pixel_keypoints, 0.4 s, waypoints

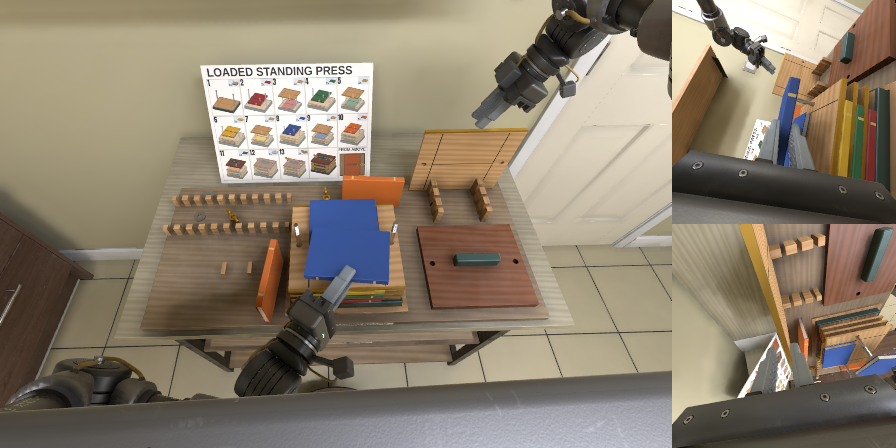R 310 -227 705, -46 50 73, 3 84 -55, 19. L 21 92 574, 57 -68 47, 7 61 79, 14. Base. Camera 722, 0 -55 -84

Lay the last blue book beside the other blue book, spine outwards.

R693271500 L482695540513606536513598545 B500500500
